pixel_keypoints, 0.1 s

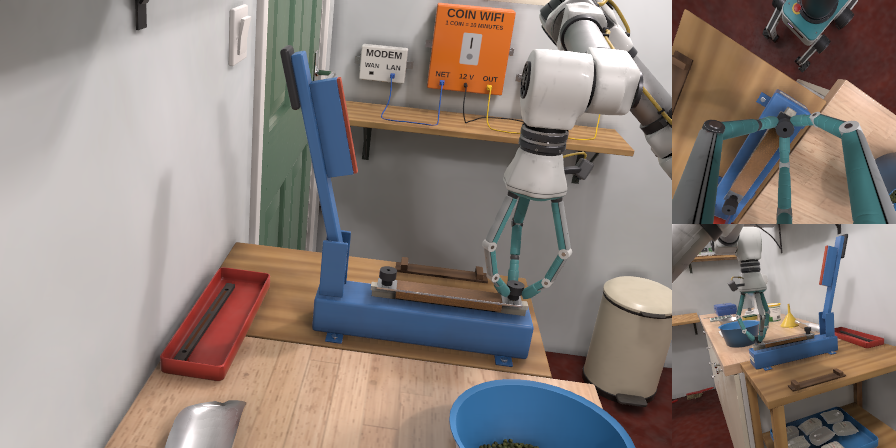R 253 89 1003, -7 92 39, -9 38 -92, 19, tips 0 -15 199, 15 8 199, -13 9 199. Camera 545, 8 -92 -39

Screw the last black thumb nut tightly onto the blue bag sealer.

R691475501680589491671597510t500506498i487495496m511494496
